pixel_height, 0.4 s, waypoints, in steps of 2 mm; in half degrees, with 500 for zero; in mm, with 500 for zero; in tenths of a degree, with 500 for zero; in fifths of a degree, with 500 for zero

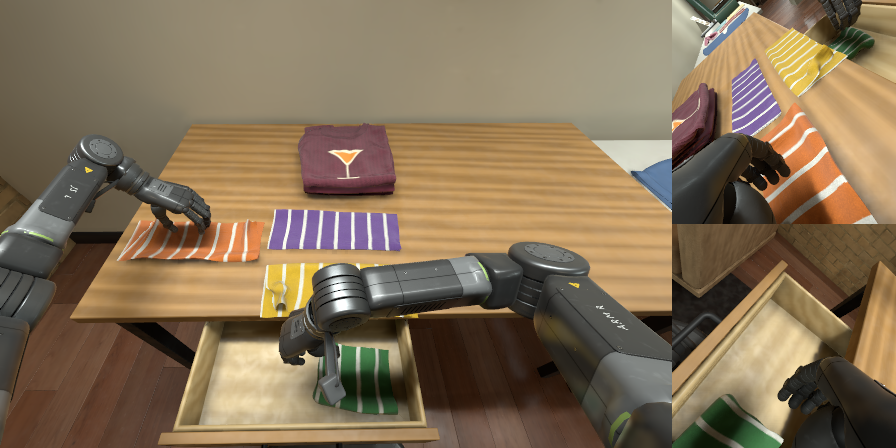R -35 556 150, 30 95 0, -95 30 0, 53, tips 15 12 125, 21 80 126, 4 81 126, -12 81 122, -27 83 110. L -362 517 432, 0 100 0, -100 0 0, 53, tips 15 -13 125, 21 -81 125, 4 -81 125, -12 -81 122, -28 -83 109. Base. Head 0 46. Camera 1376, 0 76 65, 100 0 0

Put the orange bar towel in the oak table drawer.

R324330441500500519501t500500500i500500500m500500500r500500500l500500500 L189231423500500500499t500500500i500500500m500500500r500500500l500500500 B500500500
